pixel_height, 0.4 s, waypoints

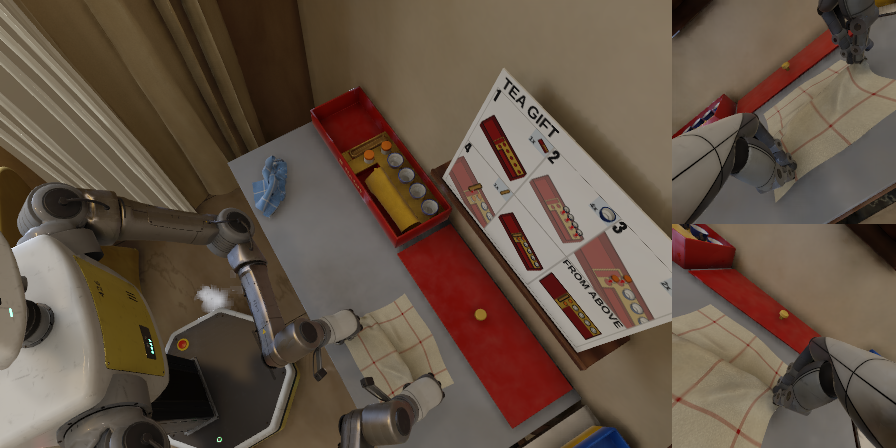R 131 1118 33, 0 100 0, 87 0 49, 0, tips 17 43 135, 23 53 135, 6 54 135, -12 52 132. L -40 1153 171, 0 100 0, -87 0 -49, 0, tips 18 -44 134, 26 -52 135, 7 -52 135, -11 -52 132. Base. Camera 1169, -6 92 39, 100 6 0

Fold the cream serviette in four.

R416388051t503523491i498486494m499495497r500500500 L341337014500500500500t505477491i497511495m499506497r500501500 B500500500
